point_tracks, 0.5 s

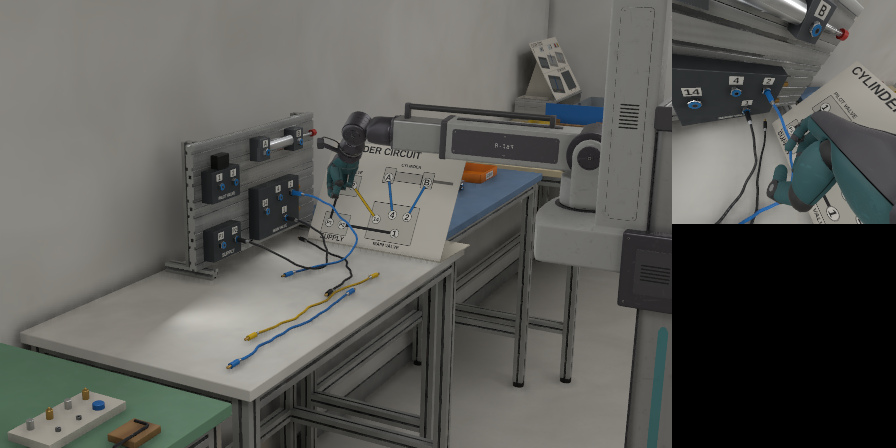R -11 -67 2659, -16 98 13, -17 -16 97, 7, tips 17 29 105, 18 68 105, 6 36 87, -8 32 78, -18 33 70. Base. Camera 809, 0 -96 -27
0: (338.0, 153.6, 2.643)
1: (331.6, 198.7, 2.645)
2: (329.9, 197.3, 2.672)
3: (0.017, 0.029, 0.105)
4: (0.018, 0.068, 0.105)
5: (0.006, 0.036, 0.087)
6: (-0.008, 0.032, 0.078)
7: (-0.018, 0.033, 0.070)
base: (0.000, 0.000, 0.000)

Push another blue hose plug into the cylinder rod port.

0: (343.6, 186.1, 2.605)
1: (338.8, 232.0, 2.606)
2: (333.8, 230.2, 2.629)
3: (0.017, 0.030, 0.105)
6: (-0.008, 0.032, 0.077)
7: (-0.017, 0.032, 0.070)
